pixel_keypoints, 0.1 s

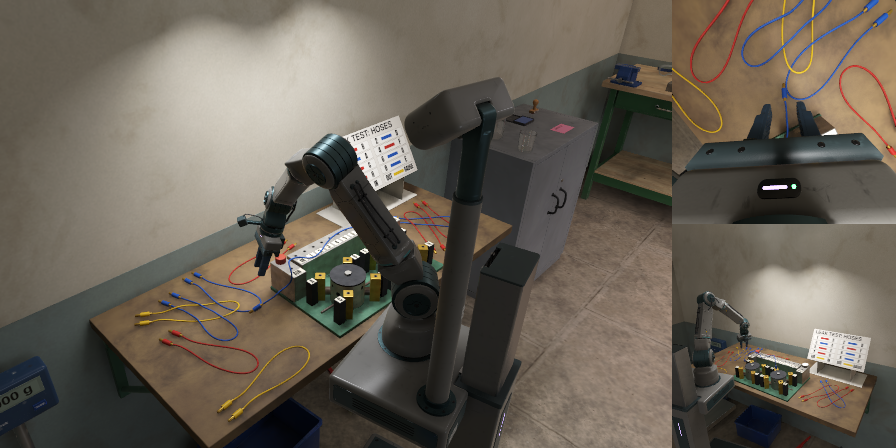R -222 128 1584, -29 86 41, -34 -50 80, 36. Base. Camera 1094, 1 -86 -52

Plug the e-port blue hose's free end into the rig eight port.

R434513501426572501422557501 B500500500
